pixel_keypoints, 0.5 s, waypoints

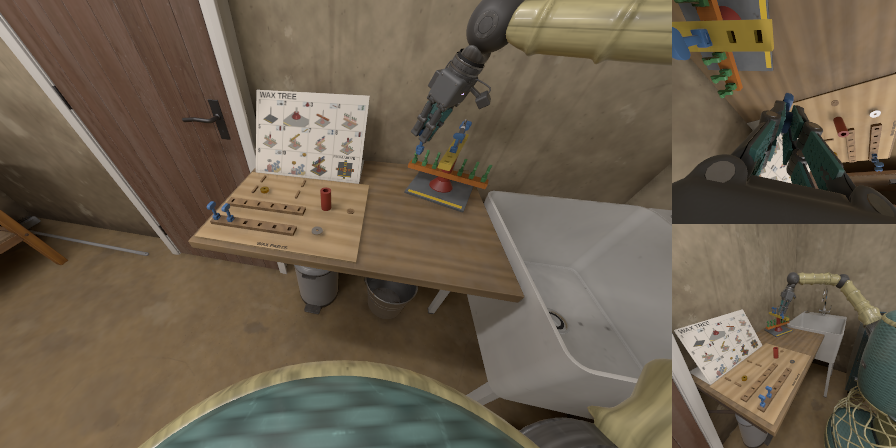R 234 -247 597, -22 50 84, -77 44 -47, 9. Base. Camera 478, 0 -72 -69

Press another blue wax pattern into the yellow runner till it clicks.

R654294551618359532617363535 B500500500
